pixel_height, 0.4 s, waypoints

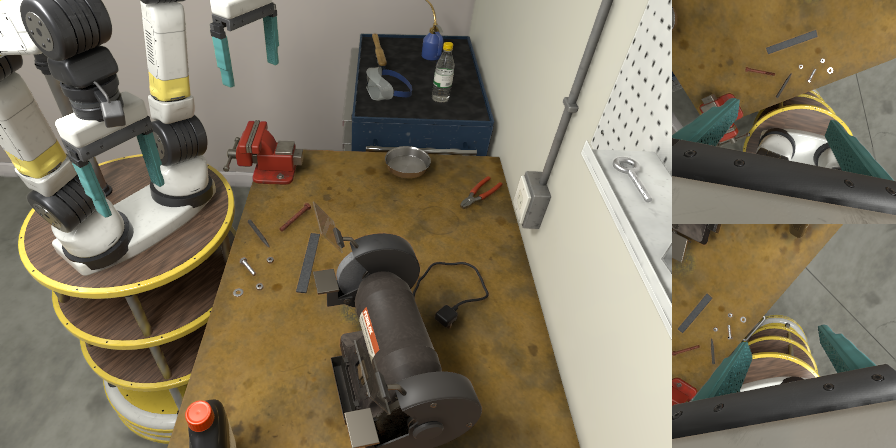R -324 491 598, 0 100 -2, -63 -1 -77, 85. L -171 447 927, 0 100 0, -63 0 -77, 110. Camera 930, 0 68 73, 100 1 0

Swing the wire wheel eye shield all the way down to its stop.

R168215429480500492445 L250067483500500500500
